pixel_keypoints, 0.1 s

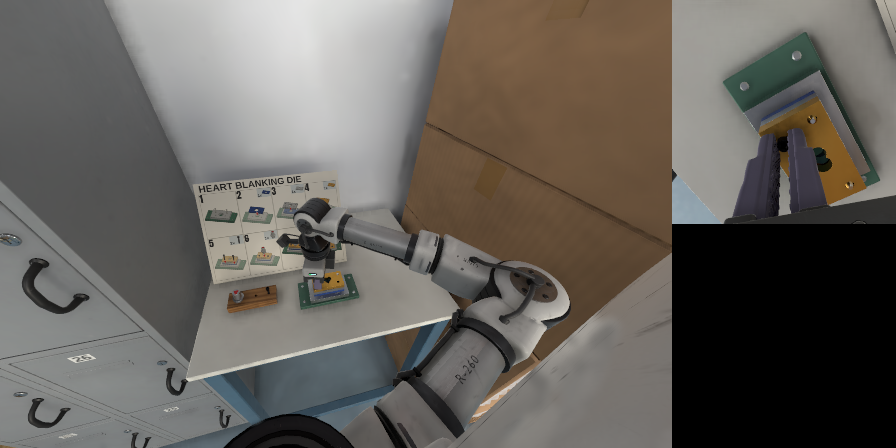R -48 159 610, 0 77 63, 7 -63 77, 9. Base. Camera 575, 0 -78 -63

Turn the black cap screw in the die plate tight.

R479540501480589509483581494 B500500500
